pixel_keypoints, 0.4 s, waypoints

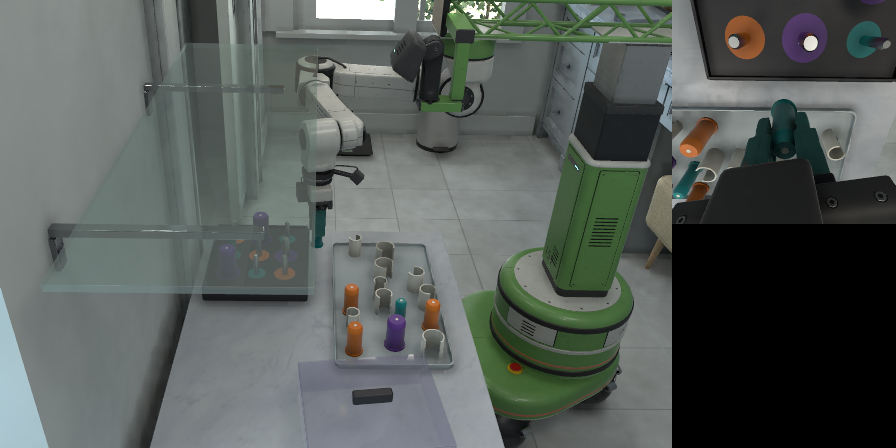R -43 9 1495, -3 85 52, -22 -51 83, 23. Base. Camera 929, 3 -85 -53

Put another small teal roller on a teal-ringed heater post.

R450390544451462549449455536 B500500500
